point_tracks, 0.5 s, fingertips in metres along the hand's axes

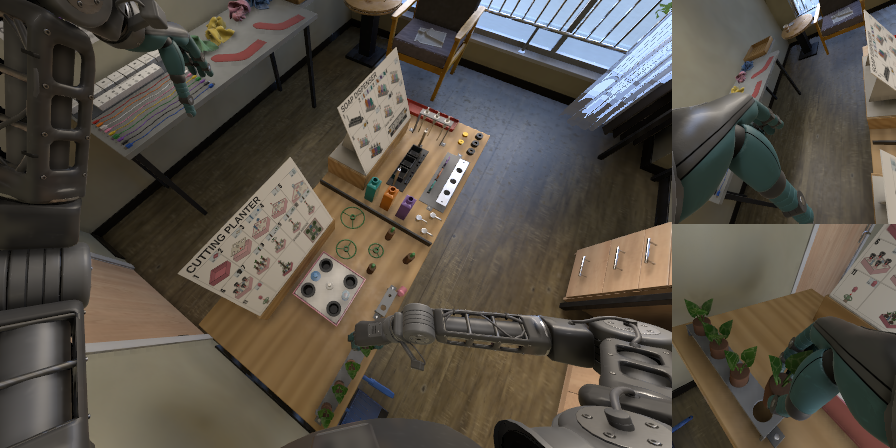R 85 367 677, -3 65 76, -100 -8 3, 26, tips 15 24 124, 23 65 125, 6 65 126, -10 40 60. L -270 -265 440, 0 41 91, -1 91 -41, 96, tips 15 12 123, 21 -106 124, 4 -106 125, -13 -107 122. Base. Head -10 66. Camera 894, 0 -41 -91
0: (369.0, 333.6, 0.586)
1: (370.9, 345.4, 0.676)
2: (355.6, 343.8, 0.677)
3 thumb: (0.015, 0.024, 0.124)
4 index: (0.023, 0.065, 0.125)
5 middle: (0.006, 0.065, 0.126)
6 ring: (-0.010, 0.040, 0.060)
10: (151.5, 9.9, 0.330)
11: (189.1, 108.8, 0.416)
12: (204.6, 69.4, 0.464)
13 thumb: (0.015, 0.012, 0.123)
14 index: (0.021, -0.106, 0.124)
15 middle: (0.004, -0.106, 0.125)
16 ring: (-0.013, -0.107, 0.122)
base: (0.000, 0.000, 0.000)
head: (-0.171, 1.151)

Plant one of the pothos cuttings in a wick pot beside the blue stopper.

0: (340.0, 304.2, 0.595)
1: (343.3, 319.5, 0.686)
2: (333.1, 318.5, 0.687)
3 thumb: (0.016, 0.038, 0.121)
4 index: (0.023, 0.058, 0.124)
5 middle: (0.006, 0.058, 0.123)
6 ring: (-0.010, 0.041, 0.057)
10: (151.2, 9.4, 0.330)
11: (188.9, 108.5, 0.416)
12: (204.4, 69.1, 0.463)
head: (-0.168, 1.150)
